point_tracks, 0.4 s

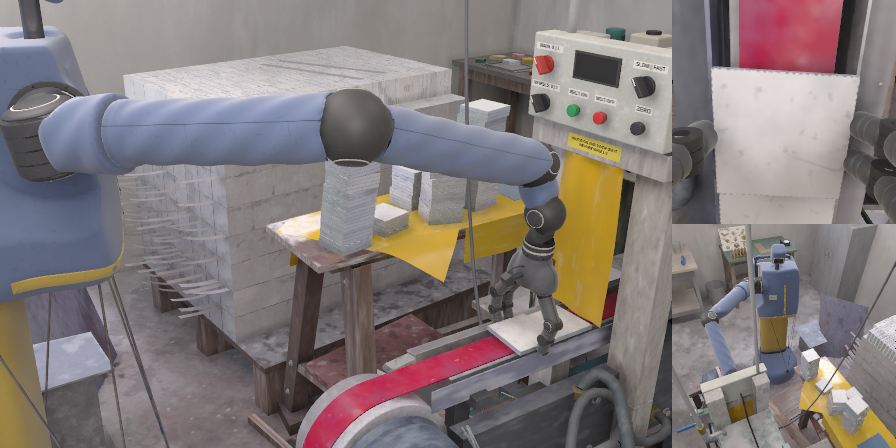R 380 214 1530, -5 88 46, -50 -42 76, 94, tips 0 -60 177, 15 56 178, -15 56 178. Base. Camera 1655, -1 -92 -39
0: (531.3, 277.7, 1.474)
1: (541.3, 343.0, 1.487)
2: (502.7, 313.3, 1.573)
3: (0.000, -0.060, 0.177)
4: (0.015, 0.056, 0.178)
5: (-0.015, 0.056, 0.178)
base: (0.000, 0.000, 0.000)

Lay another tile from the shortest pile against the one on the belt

0: (531.6, 277.5, 1.473)
1: (539.2, 341.0, 1.491)
2: (504.8, 314.4, 1.568)
4: (0.015, 0.057, 0.179)
5: (-0.015, 0.057, 0.179)
